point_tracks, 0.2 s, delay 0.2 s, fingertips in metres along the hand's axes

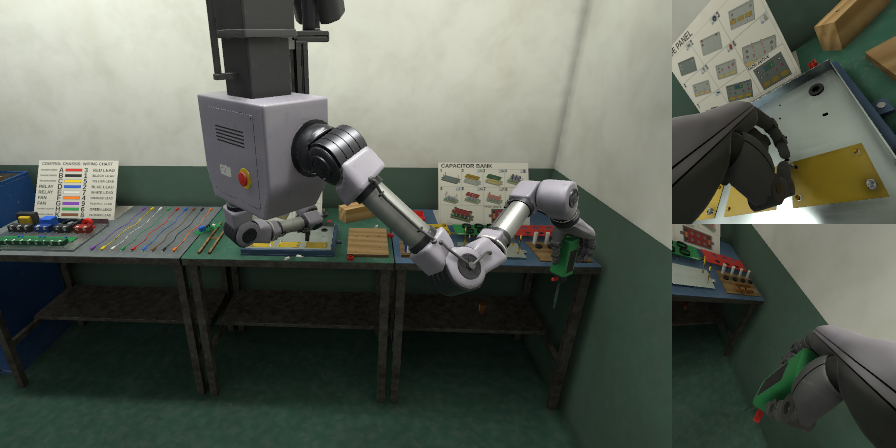R 598 87 1120, 1 91 40, 86 -21 46, 35, tips 16 21 124, 23 71 126, 5 71 125, -13 69 121, -32 65 109. L -123 63 1794, 2 90 44, 23 42 -88, 0, tips 15 -36 108, 21 -53 110, 5 -45 63, -12 -43 56, -28 -40 51. Base. Camera 1599, -1 -92 -40
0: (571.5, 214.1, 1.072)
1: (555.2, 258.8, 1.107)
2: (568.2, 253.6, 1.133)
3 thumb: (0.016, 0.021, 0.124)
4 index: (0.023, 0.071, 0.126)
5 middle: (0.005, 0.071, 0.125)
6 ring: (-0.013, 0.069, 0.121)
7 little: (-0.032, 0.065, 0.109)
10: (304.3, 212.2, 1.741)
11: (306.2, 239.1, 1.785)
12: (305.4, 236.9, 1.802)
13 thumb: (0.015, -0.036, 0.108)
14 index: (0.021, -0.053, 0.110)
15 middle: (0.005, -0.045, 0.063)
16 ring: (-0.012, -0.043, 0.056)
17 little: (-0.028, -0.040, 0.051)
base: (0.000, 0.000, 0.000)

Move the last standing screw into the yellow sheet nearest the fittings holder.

0: (571.6, 213.7, 1.072)
1: (557.1, 257.7, 1.111)
2: (566.6, 253.9, 1.129)
3 thumb: (0.021, 0.065, 0.105)
4 index: (0.021, 0.046, 0.117)
5 middle: (0.005, 0.056, 0.120)
6 ring: (-0.012, 0.062, 0.119)
10: (304.9, 212.4, 1.744)
11: (306.6, 239.5, 1.786)
12: (305.8, 237.4, 1.804)
13 thumb: (0.016, -0.041, 0.106)
14 index: (0.021, -0.048, 0.107)
17 little: (-0.027, -0.040, 0.051)
